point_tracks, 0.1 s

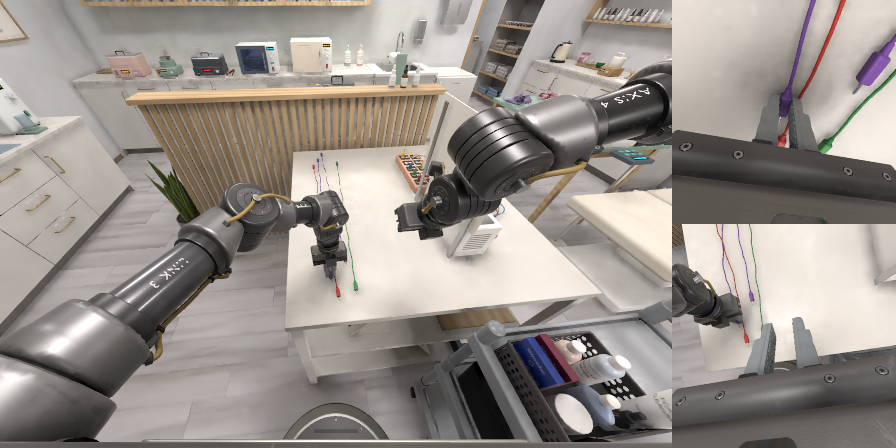R 172 6 533, -7 23 97, 99 -10 10, 21. L -20 170 781, 3 80 61, 98 -16 16, 12. Base. Head 0 45. Camera 691, 0 -71 -71
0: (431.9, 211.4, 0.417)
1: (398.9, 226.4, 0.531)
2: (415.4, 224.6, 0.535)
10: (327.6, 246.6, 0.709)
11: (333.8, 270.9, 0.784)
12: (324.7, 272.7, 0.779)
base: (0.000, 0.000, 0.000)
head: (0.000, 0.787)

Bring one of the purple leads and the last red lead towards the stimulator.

0: (431.8, 211.4, 0.417)
1: (398.8, 226.4, 0.531)
2: (415.3, 224.6, 0.535)
10: (327.6, 246.6, 0.708)
11: (332.1, 271.3, 0.782)
12: (326.5, 272.4, 0.779)
head: (0.002, 0.786)
